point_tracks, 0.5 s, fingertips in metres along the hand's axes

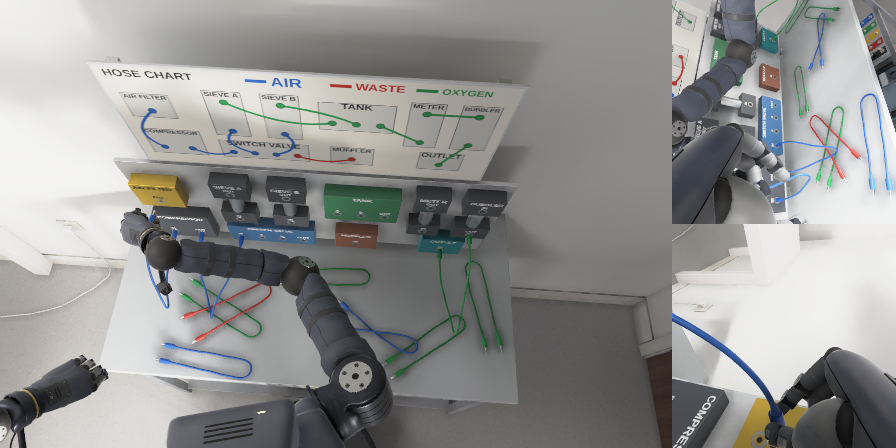R -456 -4 1225, 4 -38 92, -100 -4 3, 0, tips 17 37 124, 15 60 127, 7 45 62, -10 43 56, -22 42 51. L -515 321 1036, -16 3 99, -92 36 -16, 19, tips 15 -23 124, 15 -71 125, 6 -43 74, -10 -40 66, -22 -39 60. Base. Camera 1442, -1 -42 -91
0: (129.5, 241.5, 1.114)
1: (154.0, 221.3, 1.225)
2: (145.8, 221.0, 1.225)
3 thumb: (0.017, 0.037, 0.124)
4 index: (0.015, 0.060, 0.127)
5 middle: (0.007, 0.045, 0.062)
6 ring: (-0.010, 0.043, 0.056)
7 little: (-0.022, 0.042, 0.051)
10: (66.8, 394.9, 0.917)
11: (78.8, 380.6, 1.033)
12: (97.6, 373.0, 1.039)
13 thumb: (0.015, -0.023, 0.124)
14 index: (0.015, -0.071, 0.125)
15 middle: (0.006, -0.043, 0.074)
16 ring: (-0.010, -0.040, 0.066)
17 little: (-0.022, -0.039, 0.060)
base: (0.000, 0.000, 0.000)

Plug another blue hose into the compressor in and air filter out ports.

0: (129.5, 241.5, 1.115)
1: (154.0, 221.3, 1.225)
2: (145.9, 221.0, 1.226)
3 thumb: (0.018, 0.052, 0.119)
4 index: (0.018, 0.043, 0.121)
6 ring: (-0.011, 0.044, 0.055)
7 little: (-0.021, 0.042, 0.051)
10: (66.7, 394.9, 0.917)
11: (78.8, 380.6, 1.033)
12: (97.5, 373.1, 1.039)
15 middle: (0.006, -0.043, 0.075)
